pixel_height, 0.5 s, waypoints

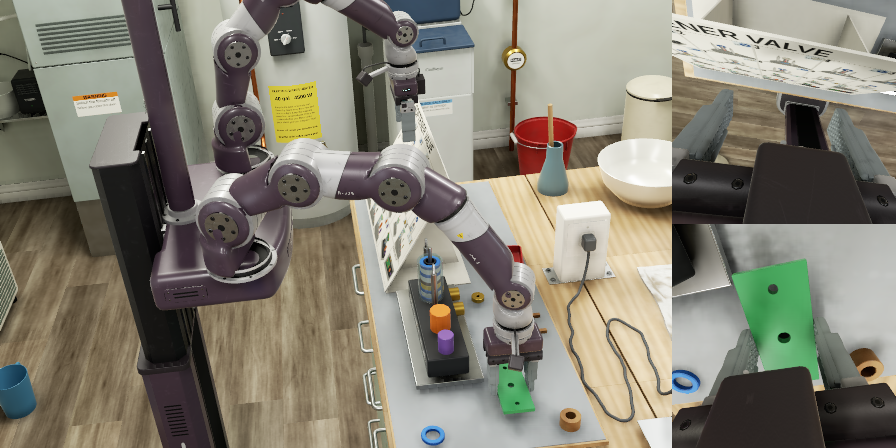R 222 1077 1100, 0 100 1, 100 0 6, 56. L 81 817 1663, 0 100 0, 7 0 -100, 94. Base. Camera 1131, -5 54 84, 100 9 0

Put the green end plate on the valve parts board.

R510395024500500499493 L404125314 B500500500
